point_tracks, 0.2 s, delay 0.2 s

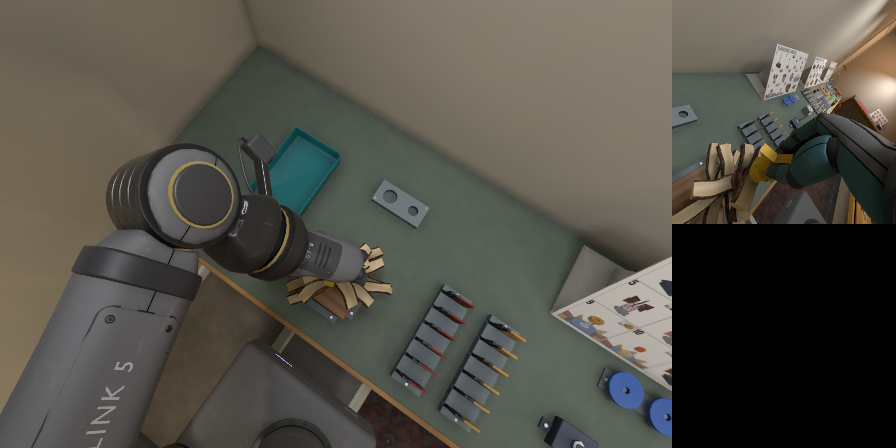R 0 48 378, 0 23 97, 95 31 -8, 7, tips 13 30 104, 17 49 105, 3 49 106. Base. Camera 729, 0 -23 -97
0: (335.1, 247.4, 0.261)
1: (325.2, 258.7, 0.379)
2: (345.6, 265.7, 0.377)
3: (0.013, 0.030, 0.104)
4: (0.017, 0.049, 0.105)
5: (0.003, 0.049, 0.106)
base: (0.000, 0.000, 0.000)

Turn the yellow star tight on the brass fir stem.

0: (335.5, 247.2, 0.262)
1: (328.3, 258.8, 0.380)
2: (343.0, 265.5, 0.378)
3: (0.015, 0.048, 0.096)
4: (0.017, 0.038, 0.101)
5: (0.004, 0.040, 0.102)
